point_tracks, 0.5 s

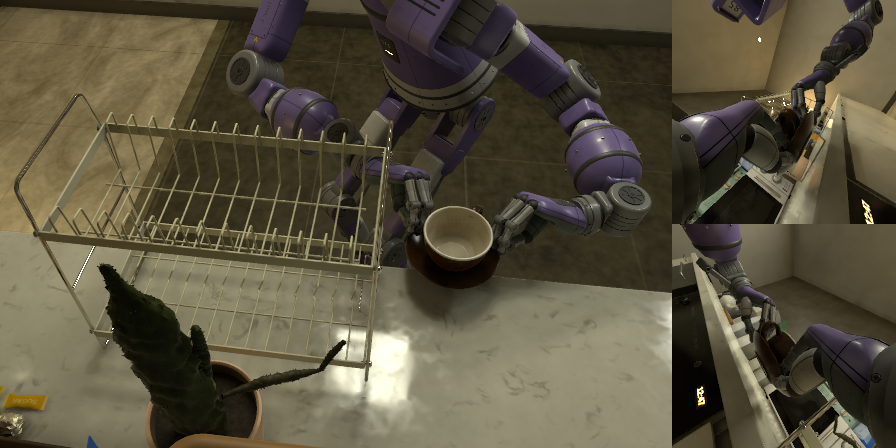R 139 7 952, 23 96 -18, 64 -29 -71, 0, tips 15 37 124, 18 52 125, 4 48 123, -13 47 122. L 257 33 929, -74 67 6, 63 66 40, 0, tips 15 -38 124, 21 -53 126, 4 -47 122, -12 -48 122. Camera 799, 0 -64 -77
0: (400.6, 159.4, 0.974)
1: (414.5, 228.9, 0.959)
2: (423.5, 225.4, 0.945)
3: (0.015, 0.037, 0.124)
4: (0.018, 0.052, 0.125)
5: (0.004, 0.048, 0.123)
6: (-0.013, 0.047, 0.122)
10: (550.6, 193.2, 0.922)
11: (497.3, 247.2, 0.933)
12: (490.9, 239.2, 0.925)
13: (0.015, -0.038, 0.124)
14: (0.021, -0.053, 0.126)
15: (0.004, -0.047, 0.122)
16: (-0.012, -0.048, 0.122)

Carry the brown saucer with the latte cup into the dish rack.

0: (390.8, 105.6, 1.006)
1: (391.9, 173.1, 0.990)
2: (399.7, 170.0, 0.974)
3: (0.013, 0.063, 0.113)
4: (0.020, 0.035, 0.117)
5: (0.004, 0.043, 0.120)
10: (523.1, 152.0, 0.930)
11: (465.3, 201.0, 0.948)
12: (459.0, 192.0, 0.941)
13: (0.007, -0.061, 0.113)
14: (0.019, -0.033, 0.116)
15: (0.004, -0.044, 0.120)
16: (-0.012, -0.049, 0.122)
